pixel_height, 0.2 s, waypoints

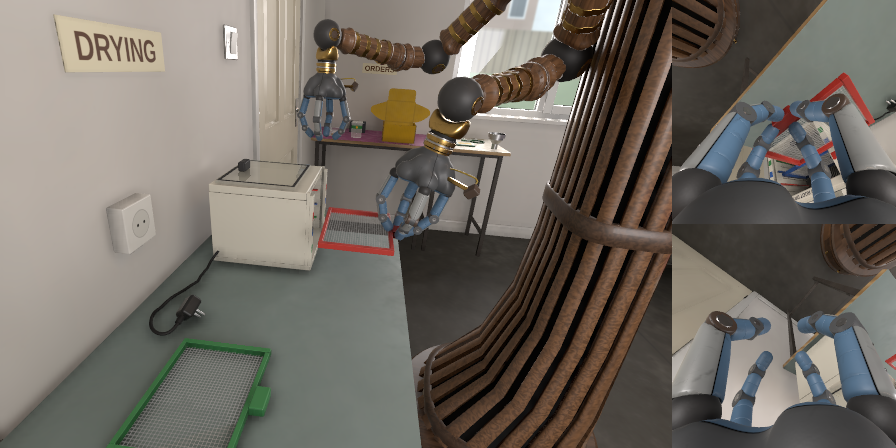R -29 198 1223, 0 100 0, -24 0 -97, 60, tips 0 -39 179, 40 0 179, 0 40 179, -40 0 179. L 158 313 749, -28 96 2, -10 -1 -100, 33, tips 0 25 177, 13 0 176, -2 -27 178, -23 0 177. Base. Camera 450, 2 39 92, 100 -6 0

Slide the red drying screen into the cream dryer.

R322132252500500500501t500500500i500500500m500500500r500500500 L397214146500500500485t500469479i461501468m506545465r537499472 B500500500
